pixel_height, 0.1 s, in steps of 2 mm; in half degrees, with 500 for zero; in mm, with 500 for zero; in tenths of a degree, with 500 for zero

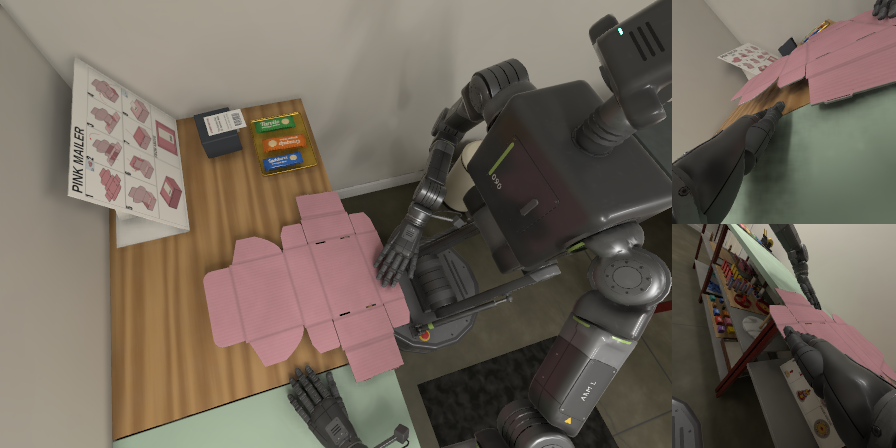R 238 914 318, -13 96 -23, -46 -26 -85, 29, tips 55 104 74, 26 141 101, 4 154 101, -18 145 97, -40 122 85. L 26 901 -44, -20 95 24, 60 31 -74, 27, tips 56 -104 74, 26 -141 101, 4 -151 106, -17 -144 98, -40 -122 85. Base. Camera 1665, 5 90 43, 100 -6 0

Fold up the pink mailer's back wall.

R397263372501500500499t500500500i500503496m500499501r500499501 L319386382500500500501t500500500i500497496m500497496r500500500 B500500500
